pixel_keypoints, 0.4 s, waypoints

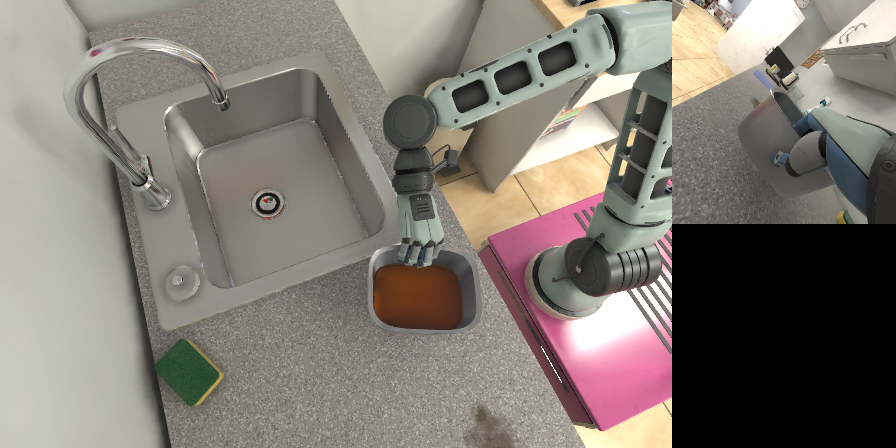R 140 56 641, -3 73 69, 21 67 -71, 0, tips 14 33 103, 17 44 105, 5 42 104, -11 40 101, -23 42 91. Camera 709, 0 -39 -92

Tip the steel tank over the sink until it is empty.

R594412533572491530573502531t501531482i500482491m499493496r501496498l500499500
